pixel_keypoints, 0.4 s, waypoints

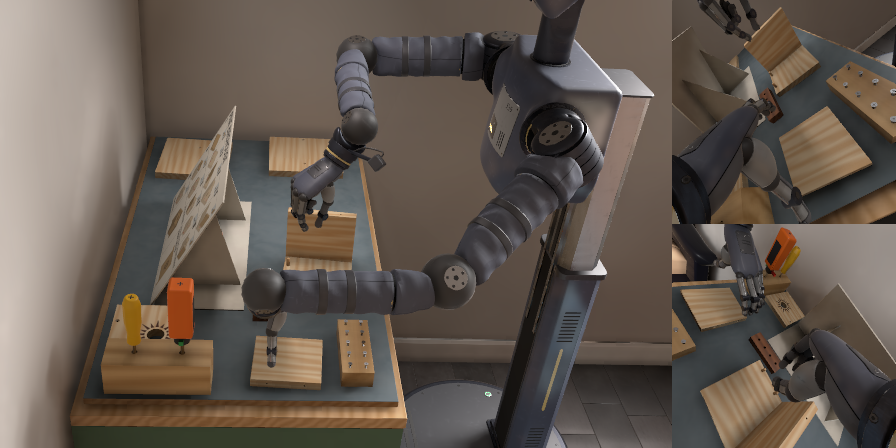R -49 -1 1633, -7 83 55, -87 23 -45, 6, tips 15 32 124, 15 62 126, 6 44 74, -10 40 66, -22 39 59. L -114 208 1486, -7 82 57, -1 57 -82, 96, tips 15 35 108, 21 -128 109, 4 -129 110, -13 -129 106, -30 -122 87. Base. Camera 1093, 8 -83 -55

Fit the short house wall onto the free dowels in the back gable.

R478423500481496500469500500t500501500i500502500m500499499r500500500l500500500 L440606508436711508440647508t500494504i500507506m500507506r500507505l501504504 B500500500
